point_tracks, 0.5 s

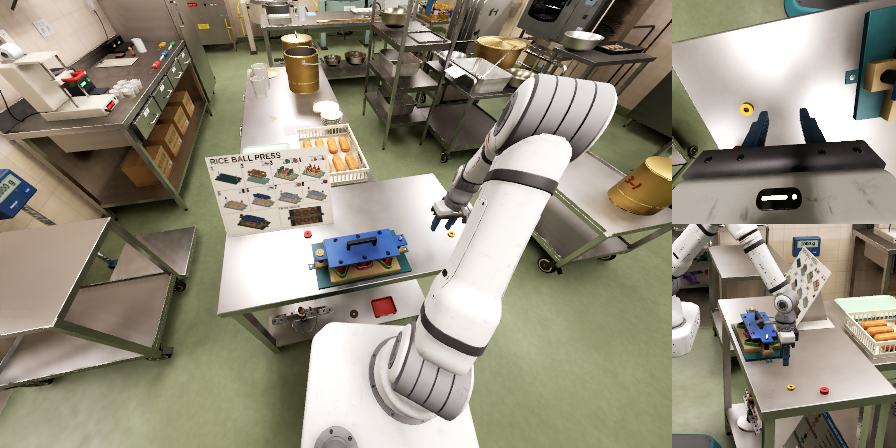R 379 10 829, 0 62 78, -99 9 -8, 44. Camera 735, 0 -62 -78
0: (453.2, 202.9, 0.736)
1: (448.2, 225.0, 0.832)
2: (431.2, 226.7, 0.827)

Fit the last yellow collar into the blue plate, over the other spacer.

0: (470.1, 204.2, 0.768)
1: (463.1, 224.6, 0.866)
2: (447.5, 227.3, 0.858)
